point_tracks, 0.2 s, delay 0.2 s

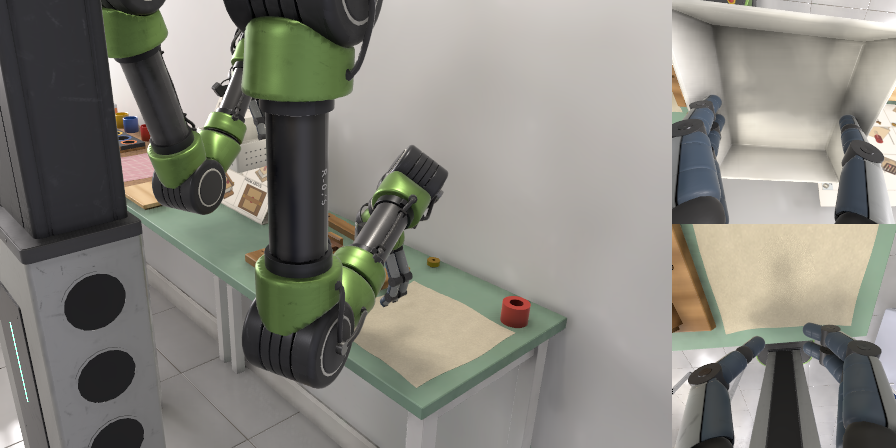R 72 113 1068, -1 92 39, 65 30 -70, 42, tips 0 -30 145, 12 29 147, -12 29 147. L -192 -199 1373, 0 90 44, -64 -34 70, 126, tips 0 73 147, 12 -75 146, -12 -75 147. Base. Camera 631, 1 -92 -39
0: (379.4, 224.5, 1.021)
1: (364.5, 281.6, 1.089)
2: (389.4, 295.1, 1.046)
3: (0.000, -0.030, 0.145)
4: (0.012, 0.029, 0.147)
5: (-0.012, 0.029, 0.147)
10: (245.5, 79.8, 1.321)
11: (231.9, 126.2, 1.424)
12: (267.2, 141.7, 1.322)
13: (0.000, 0.073, 0.147)
14: (0.012, -0.075, 0.146)
15: (-0.012, -0.075, 0.147)
base: (0.000, 0.000, 0.000)

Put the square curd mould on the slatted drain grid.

0: (379.4, 224.6, 1.020)
1: (364.3, 281.6, 1.089)
2: (389.5, 295.2, 1.046)
3: (0.000, -0.030, 0.146)
4: (0.012, 0.030, 0.147)
5: (-0.012, 0.030, 0.147)
10: (278.7, 90.2, 1.232)
11: (270.0, 133.7, 1.350)
12: (310.7, 153.3, 1.251)
13: (0.000, 0.097, 0.132)
14: (0.012, -0.095, 0.134)
15: (-0.012, -0.095, 0.135)
